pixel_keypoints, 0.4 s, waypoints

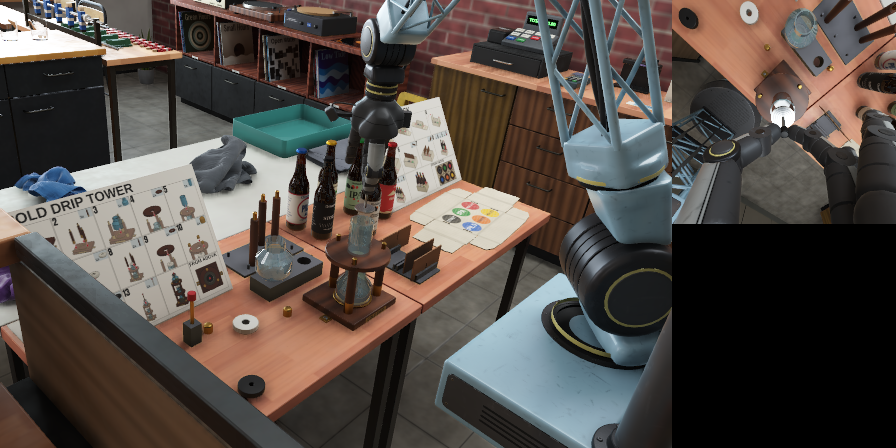R 66 -89 1189, -10 87 49, -6 -50 87, 7, tips 0 -16 175, 30 108 170, 0 14 178, -30 95 176. Base. Camera 772, 10 -88 -46

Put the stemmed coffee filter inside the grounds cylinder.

R547366508533449509531442504t500508497i500500500m500485494r500500500 B500500500
